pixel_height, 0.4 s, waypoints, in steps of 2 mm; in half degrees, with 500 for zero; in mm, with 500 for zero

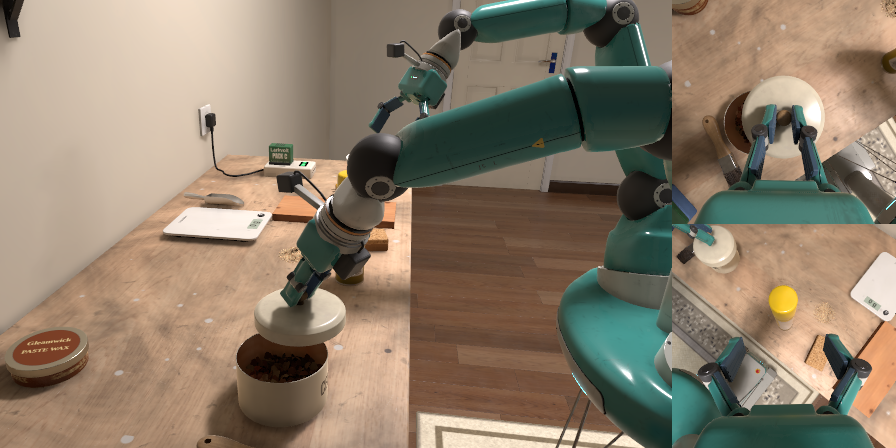R 105 221 974, -52 78 -34, -54 0 84, 96. L -42 355 633, -40 84 36, 67 0 74, 19. Camera 1377, 1 38 93, 100 -2 0

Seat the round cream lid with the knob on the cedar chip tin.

R390135578 L281316503500500500481
